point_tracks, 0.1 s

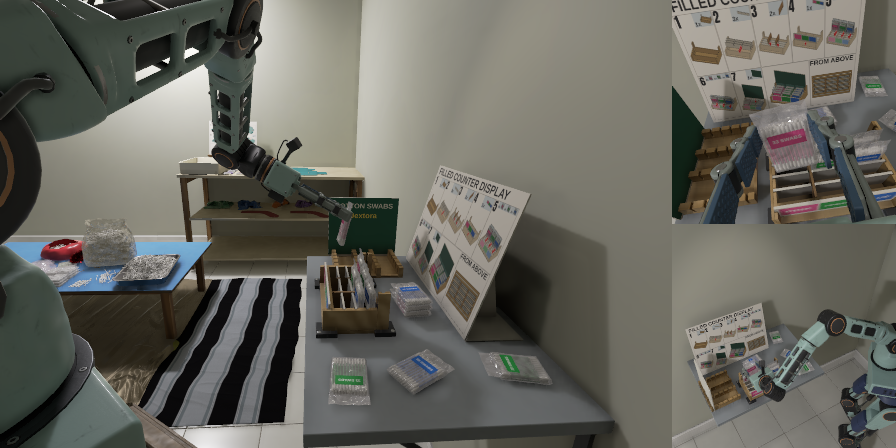R 11 -30 789, 86 48 15, 9 15 -98, 56. Base. Camera 400, 3 -96 -28
0: (294.6, 184.7, 0.771)
1: (338.3, 208.5, 0.827)
2: (341.7, 212.3, 0.752)
base: (0.000, 0.000, 0.000)

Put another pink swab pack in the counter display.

0: (293.6, 212.4, 0.789)
1: (340.9, 222.6, 0.842)
2: (343.7, 230.9, 0.770)
